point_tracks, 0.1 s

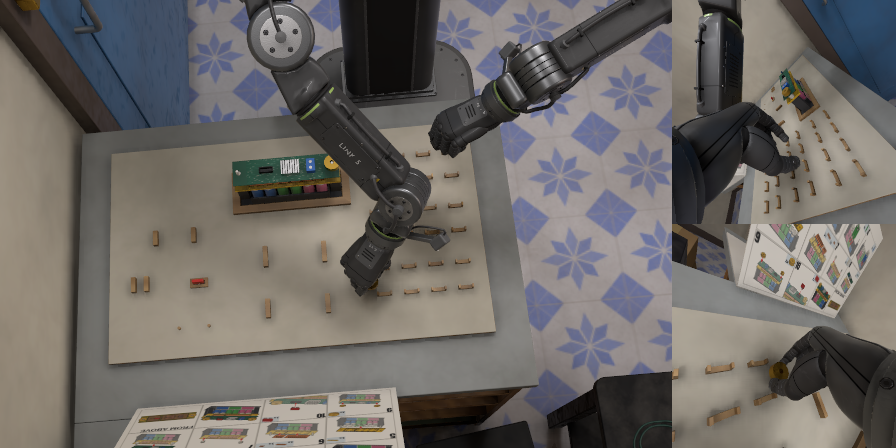R 57 94 1374, 5 32 94, -65 73 -21, 11, tips 13 23 104, 12 56 105, 5 37 57, -8 33 51, -17 33 47. L 180 -129 1324, -7 44 89, 97 -19 17, 13, tips 12 -21 105, 13 -57 105, 6 -37 62, -8 -34 55, -18 -32 50. Base. Camera 1364, -6 -32 -95
0: (368.7, 259.7, 1.260)
1: (375.7, 273.4, 1.377)
2: (363.7, 287.1, 1.370)
3: (0.013, 0.023, 0.104)
4: (0.012, 0.056, 0.105)
5: (0.005, 0.037, 0.057)
6: (-0.008, 0.033, 0.051)
7: (-0.017, 0.033, 0.047)
10: (463.7, 98.4, 1.217)
11: (458.1, 140.2, 1.327)
12: (438.2, 143.8, 1.321)
13: (0.012, -0.021, 0.105)
14: (0.013, -0.057, 0.105)
15: (0.006, -0.037, 0.062)
16: (-0.008, -0.034, 0.055)
17: (-0.018, -0.032, 0.050)
base: (0.000, 0.000, 0.000)

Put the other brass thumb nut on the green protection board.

0: (368.6, 258.0, 1.253)
1: (373.6, 274.2, 1.368)
2: (365.8, 283.2, 1.364)
3: (0.013, 0.033, 0.101)
4: (0.014, 0.046, 0.103)
5: (0.005, 0.037, 0.055)
6: (-0.008, 0.033, 0.050)
7: (-0.017, 0.033, 0.046)
10: (463.5, 98.3, 1.217)
11: (457.9, 140.2, 1.327)
12: (438.2, 143.7, 1.321)
13: (0.013, -0.021, 0.105)
14: (0.013, -0.058, 0.105)
17: (-0.017, -0.032, 0.050)
